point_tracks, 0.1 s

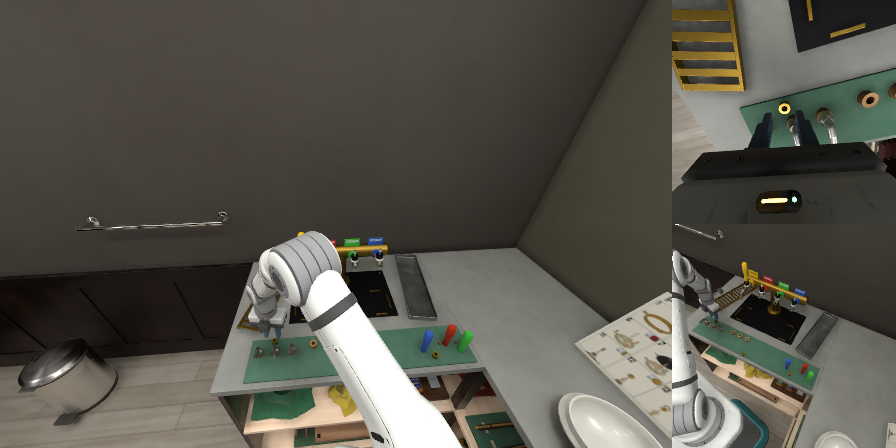R -222 385 785, 0 85 53, 100 5 -7, 32. Base. Camera 806, 0 -85 -53
0: (266.1, 310.9, 0.722)
1: (264.4, 332.3, 0.787)
2: (278.9, 333.5, 0.783)
base: (0.000, 0.000, 0.000)

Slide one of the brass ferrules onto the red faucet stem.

0: (266.4, 311.2, 0.724)
1: (264.6, 332.5, 0.789)
2: (279.1, 333.8, 0.785)
